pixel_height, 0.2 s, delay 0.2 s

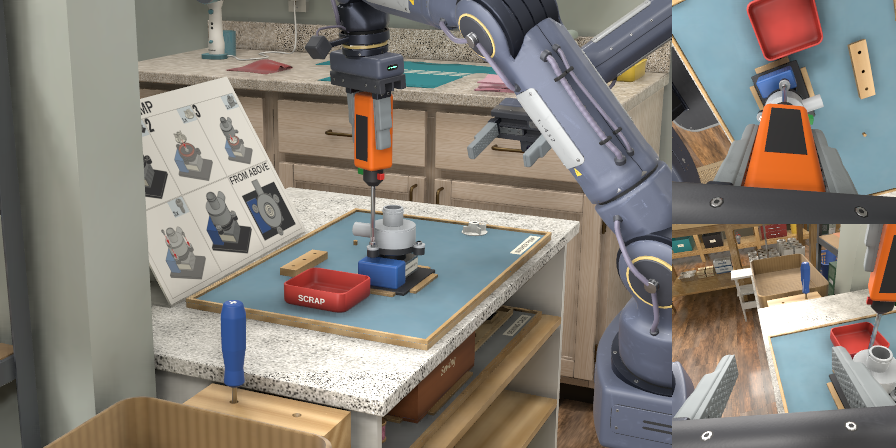R 236 341 1577, -57 34 -75, -80 0 61, 80. L 48 313 1558, 7 100 6, -61 -1 79, 42. Base. Camera 546, 0 27 96, 100 1 0

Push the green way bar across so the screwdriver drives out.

R501152205 L370144221500500499490 B500500500
